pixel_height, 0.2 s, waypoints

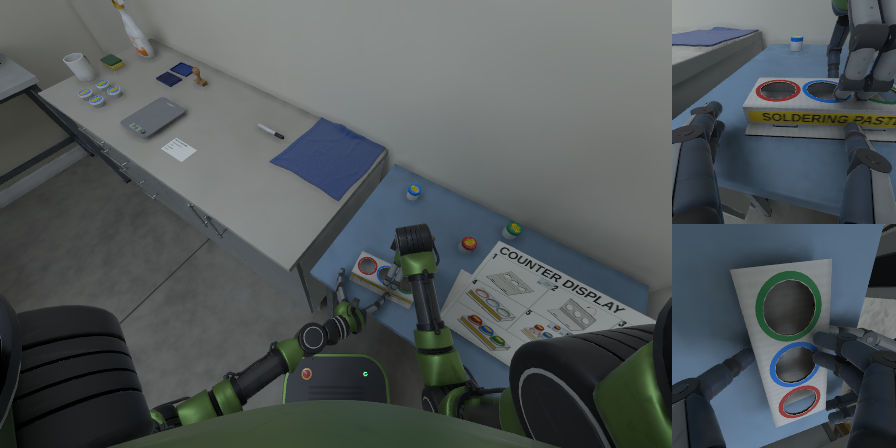R 181 800 295, -15 96 -25, -48 -29 -83, 58, tips 0 -37 137, 12 37 138, -12 38 138. L 83 809 268, 37 30 88, 90 11 -42, 126, tips 0 77 145, 12 -74 147, -12 -74 147. Base. Camera 830, 0 86 51, 100 0 0

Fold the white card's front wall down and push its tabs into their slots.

R393275029499500500486t500509498i500500500m500500500 L360285008505499504500t500502498i500500500m500500500 B500500500
